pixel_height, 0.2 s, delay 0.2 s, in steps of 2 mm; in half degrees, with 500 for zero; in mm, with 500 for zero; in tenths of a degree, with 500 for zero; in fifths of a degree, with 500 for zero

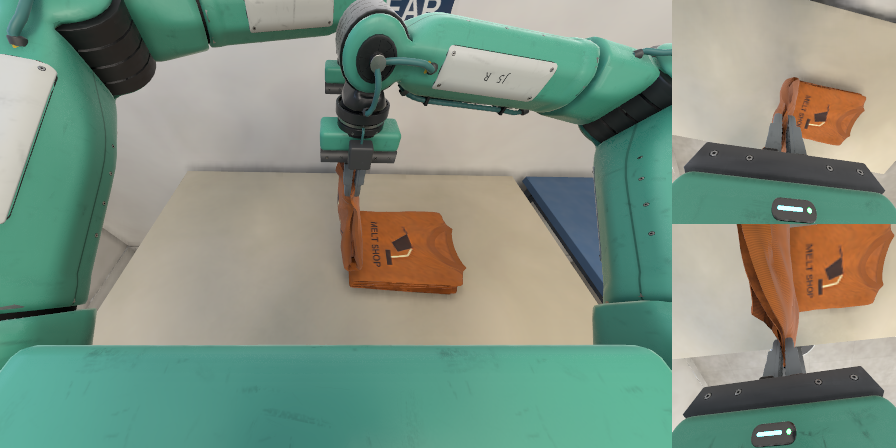R 30 286 298, -3 100 0, 100 3 2, 5. L 30 284 518, -4 100 0, 100 4 1, 7. Base. Head 0 53. Camera 675, 0 80 60, 100 0 0

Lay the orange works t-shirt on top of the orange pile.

R353193192500501521495 L350126194500500521499 B500500500 E500500
